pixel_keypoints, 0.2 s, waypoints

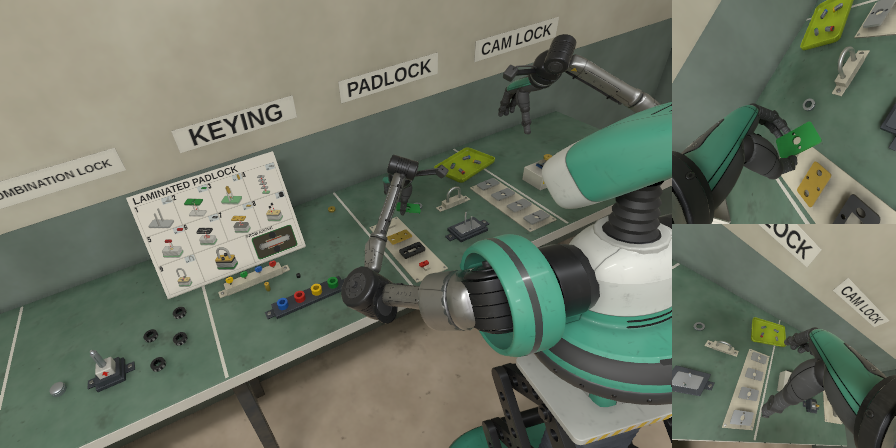R 471 -273 1103, 13 77 62, -22 -59 78, 96, tips 15 -12 123, 21 106 124, 4 106 125, -13 107 122, -28 104 102. L 195 -54 1238, 5 78 63, -4 63 -78, 34, tips 15 -23 124, 24 -72 125, 6 -72 125, -10 -42 57, -22 -42 51. Camera 1701, -13 -77 -62

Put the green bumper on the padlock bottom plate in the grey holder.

R683277500 L581417479581476485579463476t501484497i499507499m500509497r500500500l500500500
